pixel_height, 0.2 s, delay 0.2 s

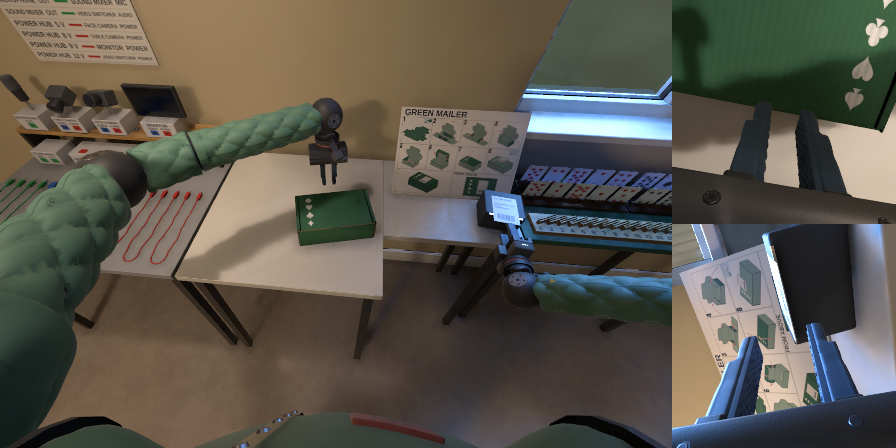R 503 665 516, 25 14 96, -5 99 -13, 35. L -25 606 682, 1 99 -11, -99 0 -12, 20. Base. Head 0 50. Camera 753, 0 77 64, 100 0 0

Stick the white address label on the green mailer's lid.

R509230081500500499500 L328179146500500500500 B500500500
